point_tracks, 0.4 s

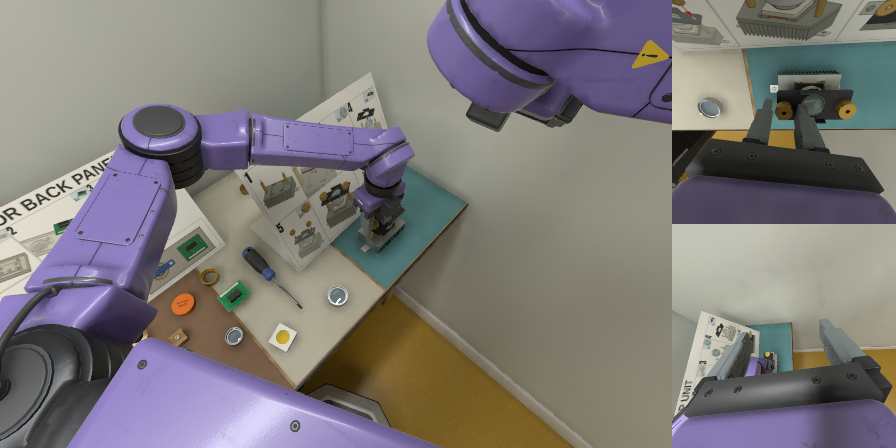R 201 -148 351, 48 -17 86, 79 51 -34, 94. L 87 -5 695, 0 56 83, 82 -47 32, 33. Base. Head 18 56. Camera 674, 0 -56 -83
0: (511.1, 65.9, 0.248)
1: (463.7, 77.1, 0.370)
2: (561.4, 113.6, 0.331)
10: (379.8, 186.0, 0.596)
11: (382.2, 215.4, 0.704)
12: (364.1, 226.2, 0.687)
base: (0.000, 0.000, 0.000)
head: (0.316, 0.976)

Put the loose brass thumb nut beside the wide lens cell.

0: (510.9, 65.8, 0.248)
1: (463.5, 77.0, 0.370)
2: (561.3, 113.6, 0.331)
10: (379.9, 186.1, 0.596)
11: (384.1, 225.2, 0.689)
12: (362.9, 216.4, 0.702)
